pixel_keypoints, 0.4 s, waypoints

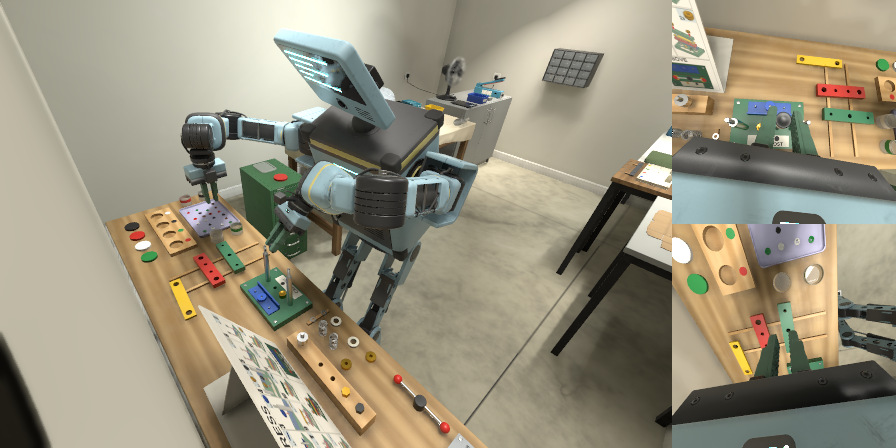R -405 -84 1024, -5 80 59, 75 -36 55, 15. L -178 58 882, -59 80 14, -53 -50 69, 20. Base. Camera 761, 5 -82 -58

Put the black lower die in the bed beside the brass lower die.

R368409500370463500381458500 L461517558436560553440569562 B500500500
